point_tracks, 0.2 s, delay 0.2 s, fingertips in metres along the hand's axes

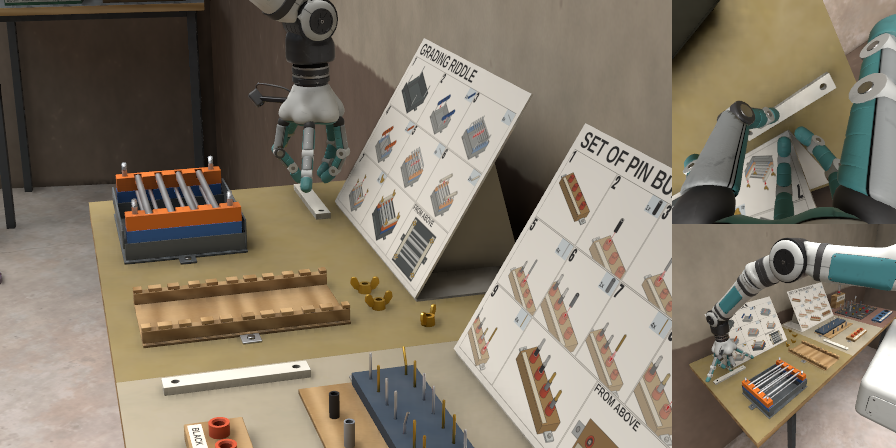R -37 -83 1827, 1 94 33, 97 -9 23, 29, tips 0 -23 147, 113 -37 129, 13 18 146, -13 18 146, -113 -37 129. Base. Camera 578, -1 -94 -33
0: (310.5, 99.8, 1.788)
1: (297.5, 173.1, 1.822)
2: (326.5, 170.6, 1.833)
3 thumb: (0.000, -0.023, 0.147)
4 index: (0.113, -0.037, 0.129)
5 middle: (0.013, 0.018, 0.146)
6 ring: (-0.013, 0.018, 0.146)
7 little: (-0.113, -0.037, 0.129)
base: (0.000, 0.000, 0.000)

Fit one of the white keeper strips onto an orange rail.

0: (310.4, 101.1, 1.789)
1: (296.1, 174.5, 1.822)
2: (327.8, 171.7, 1.834)
3 thumb: (0.000, -0.025, 0.147)
5 middle: (0.015, 0.020, 0.146)
6 ring: (-0.014, 0.020, 0.147)
